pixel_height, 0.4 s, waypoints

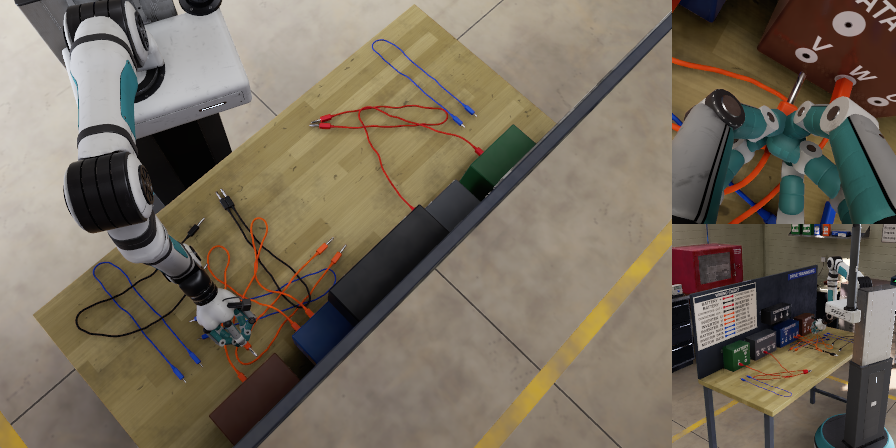R -173 1282 125, 46 69 -56, -87 23 -44, 3, tips 0 -9 141, 7 0 139, -6 1 134, 0 13 143, -11 -8 143. Base. Camera 1351, 4 95 31, 100 -4 0

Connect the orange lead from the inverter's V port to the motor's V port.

R241344054500501501497t500511493i485503488m501492495r508476482l522512483 B500500500
